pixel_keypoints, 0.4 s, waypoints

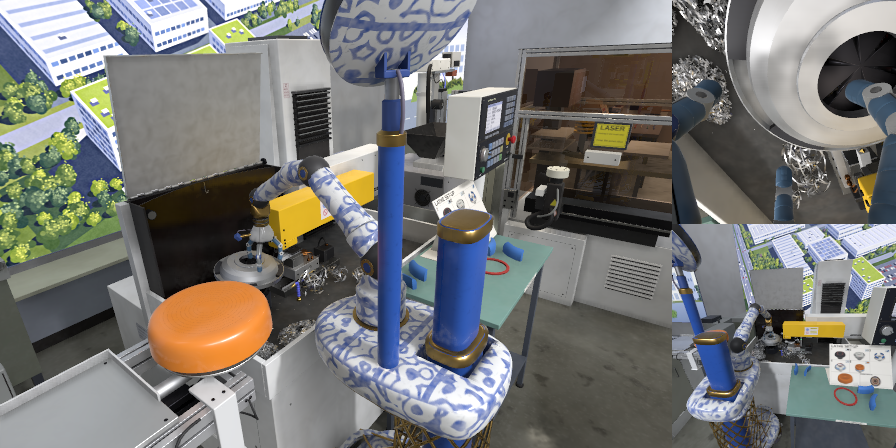R -278 138 1553, -1 92 39, 4 -39 92, 115, tips 0 -66 147, 57 33 147, -57 33 147. Base. Camera 947, -4 -93 -38

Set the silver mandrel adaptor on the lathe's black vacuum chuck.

R423479480420538471428510489t500483500i514508500m486508500 B500500500
